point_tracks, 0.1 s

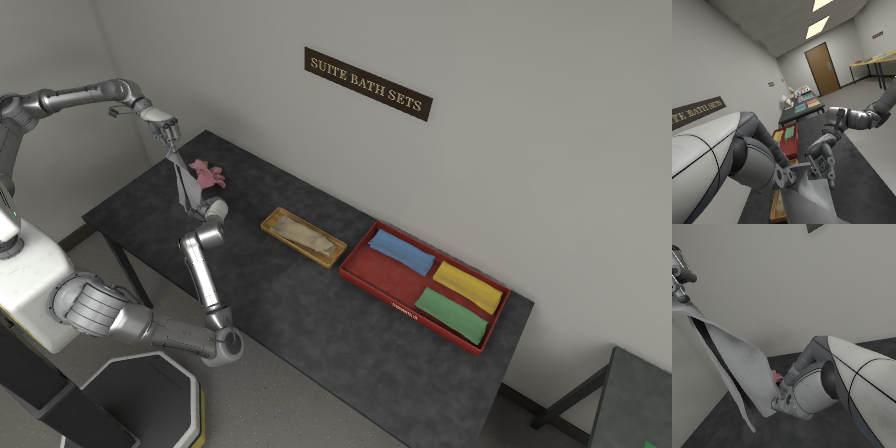R -475 -66 1561, -71 -8 70, 56 -67 49, 0, tips 17 40 136, 18 57 136, 7 48 68, -11 47 60. L -550 -251 1477, 23 84 48, -90 -1 45, 0, tips 17 -41 135, 18 -57 136, 7 -48 68, -11 -46 60. Base. Camera 1433, 6 -64 -77
0: (218.9, 206.1, 1.476)
1: (199.3, 206.3, 1.556)
2: (203.3, 202.6, 1.566)
3: (0.017, 0.040, 0.136)
4: (0.018, 0.057, 0.136)
5: (0.007, 0.048, 0.068)
6: (-0.011, 0.047, 0.060)
10: (156.1, 113.8, 1.419)
11: (169.2, 148.4, 1.482)
12: (173.6, 148.0, 1.473)
13: (0.017, -0.041, 0.135)
14: (0.018, -0.057, 0.136)
15: (0.007, -0.048, 0.068)
16: (-0.011, -0.046, 0.060)
base: (0.000, 0.000, 0.000)

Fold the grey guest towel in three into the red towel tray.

0: (219.4, 201.8, 1.461)
1: (201.5, 204.3, 1.546)
2: (205.5, 200.5, 1.555)
3: (0.020, 0.066, 0.125)
4: (0.022, 0.032, 0.125)
6: (-0.011, 0.046, 0.061)
10: (152.8, 113.7, 1.418)
11: (168.1, 147.5, 1.484)
12: (172.7, 146.7, 1.476)
13: (0.020, -0.066, 0.125)
14: (0.023, -0.032, 0.125)
